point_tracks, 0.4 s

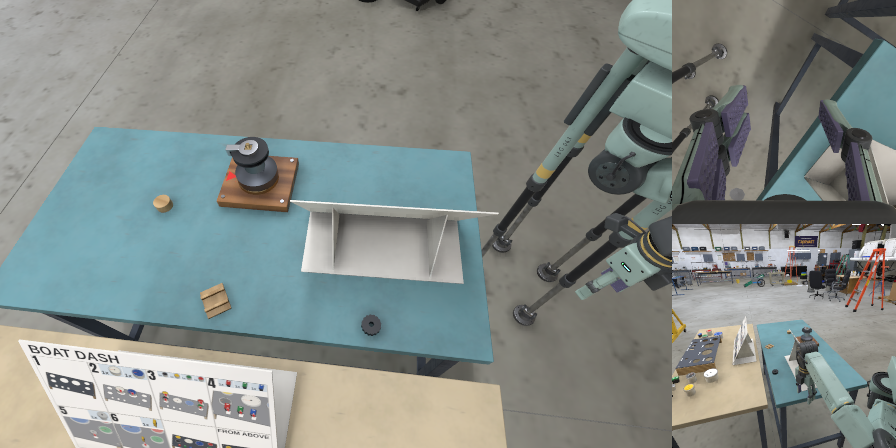R 509 118 680, 2 52 86, -93 32 -17, 63. Base. Camera 858, -3 -53 -85
0: (645.5, 257.6, 0.577)
1: (616.8, 277.2, 0.687)
2: (582.1, 292.0, 0.673)
base: (0.000, 0.000, 0.000)

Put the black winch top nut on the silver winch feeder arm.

0: (646.0, 256.8, 0.577)
1: (617.1, 276.7, 0.687)
2: (582.5, 291.5, 0.673)
base: (0.017, 0.009, -0.015)
